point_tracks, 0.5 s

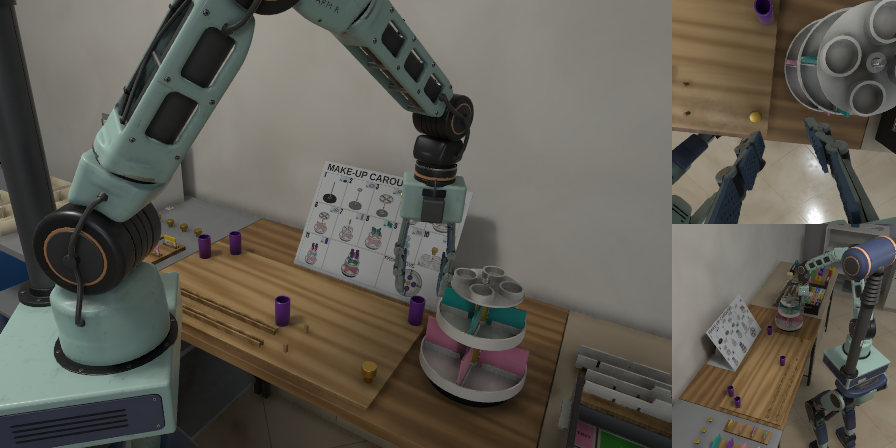R 146 96 803, -4 91 40, 99 10 -12, 55. Base. Camera 639, 5 -91 -40
0: (428.7, 214.6, 0.755)
1: (398.1, 276.9, 0.808)
2: (442.7, 281.8, 0.799)
base: (0.000, 0.000, 0.000)

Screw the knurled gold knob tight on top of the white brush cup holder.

0: (385.5, 268.2, 0.794)
1: (359.2, 328.5, 0.835)
2: (400.1, 325.7, 0.848)
